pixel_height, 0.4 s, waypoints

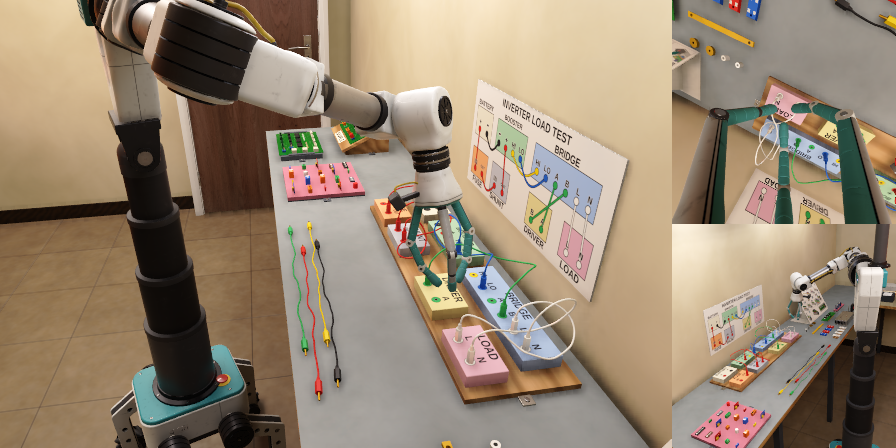R 188 509 736, 18 97 -19, -1 20 98, 26, tips 0 -19 199, 17 10 199, -17 9 199. Base. Camera 703, -1 47 88, 100 2 0

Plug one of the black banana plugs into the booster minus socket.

R357323099489502516500t500500500i500500500m500500500 B500500500
